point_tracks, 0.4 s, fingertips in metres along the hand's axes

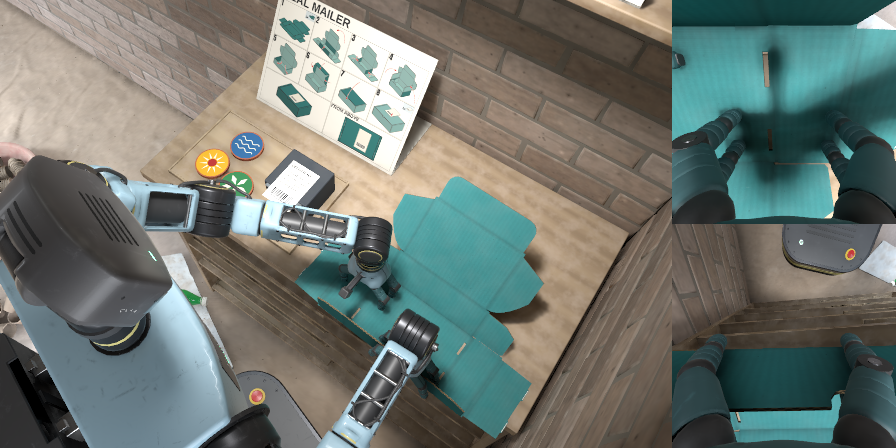R 137 288 1178, 2 46 89, -76 -57 31, 112, tips 19 -66 131, 19 66 131, -19 67 131, -19 -67 131. L 69 133 1257, 1 47 88, -77 -56 31, 85, tips 18 50 131, 19 -51 131, -19 -51 131, -19 50 131. Base. Camera 1989, -1 -47 -88
0: (407.7, 348.8, 1.071)
1: (428.7, 385.7, 1.157)
2: (377.0, 344.0, 1.198)
3 thumb: (0.019, -0.066, 0.131)
4 index: (0.019, 0.066, 0.131)
5 middle: (-0.019, 0.067, 0.131)
6 ring: (-0.019, -0.067, 0.131)
10: (369.4, 261.6, 1.152)
11: (348.1, 270.0, 1.274)
12: (386.0, 298.9, 1.241)
13 thumb: (0.018, 0.050, 0.131)
14 index: (0.019, -0.051, 0.131)
15 middle: (-0.019, -0.051, 0.131)
16 ring: (-0.019, 0.050, 0.131)
base: (0.000, 0.000, 0.000)

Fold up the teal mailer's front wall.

0: (408.2, 348.7, 1.079)
1: (428.6, 386.3, 1.164)
2: (377.3, 344.8, 1.205)
4 index: (0.019, 0.065, 0.131)
5 middle: (-0.019, 0.066, 0.131)
6 ring: (-0.019, -0.066, 0.131)
10: (355.3, 246.2, 1.140)
11: (347.4, 267.2, 1.251)
12: (365.4, 277.6, 1.237)
13 thumb: (0.019, 0.023, 0.129)
14 index: (0.019, -0.008, 0.124)
15 middle: (-0.019, -0.009, 0.125)
16 ring: (-0.019, 0.009, 0.125)
